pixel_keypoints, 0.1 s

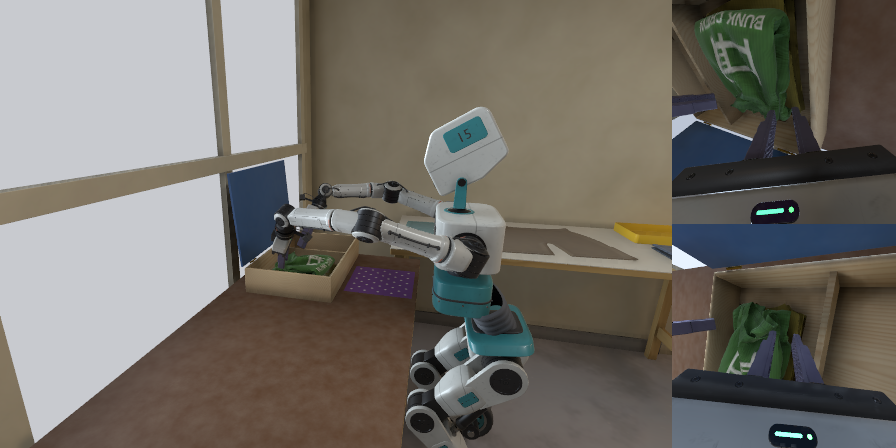R -147 89 1572, -38 91 -16, 20 25 95, 28. L -200 141 1380, -14 65 74, -24 71 -67, 28. Base. Camera 631, 0 -96 -27

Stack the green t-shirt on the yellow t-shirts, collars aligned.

R478486501467522505469525498 L449519490445556492450544487 B500500500
